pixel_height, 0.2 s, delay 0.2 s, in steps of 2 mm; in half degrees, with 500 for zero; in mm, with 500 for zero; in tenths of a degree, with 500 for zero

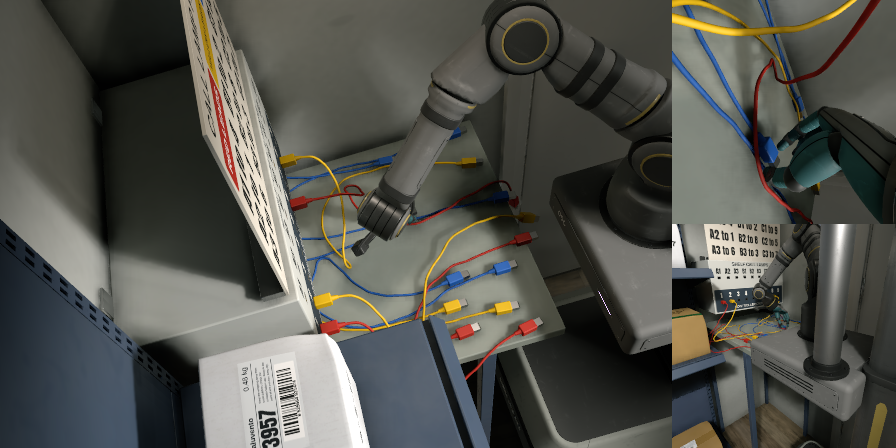R -44 1026 661, 36 93 10, -27 0 96, 14, tips 12 21 104, 13 58 106, 5 37 62. Base. Camera 1883, -14 84 53, 99 17 0

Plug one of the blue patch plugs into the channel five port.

R396214428500500500500t500500500i500500499m500500500
